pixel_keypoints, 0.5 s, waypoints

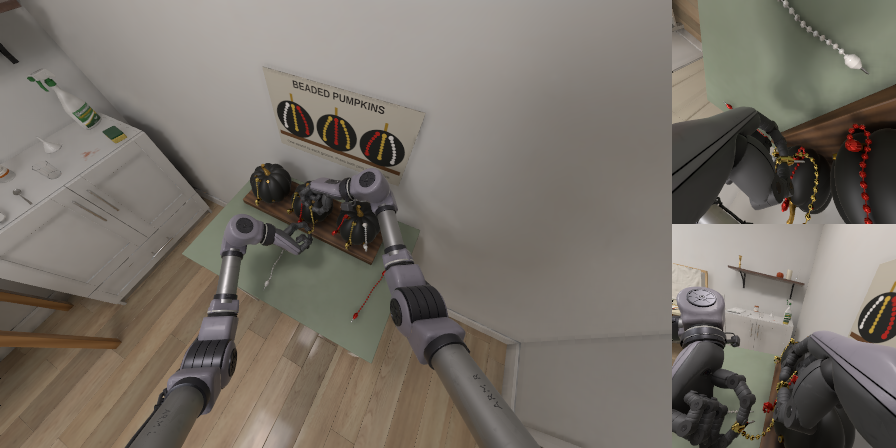R -83 -51 707, -49 58 65, -74 -68 5, 2, tips 15 33 108, 22 55 109, 5 45 63, -12 43 56, -28 40 50. L -80 25 740, 78 -43 46, -32 -90 -31, 1, tips 14 -34 108, 22 -55 109, 5 -45 63, -12 -43 55, -28 -40 51. Base. Head 0 60. Camera 1592, 0 -50 -87

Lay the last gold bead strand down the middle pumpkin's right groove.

R498436527475470520473465520t502508497i500494497m500500500r500500500l500500501 L455542569479503538481507533t504485493i499513492m500500500r500500500l500501501 B500500500
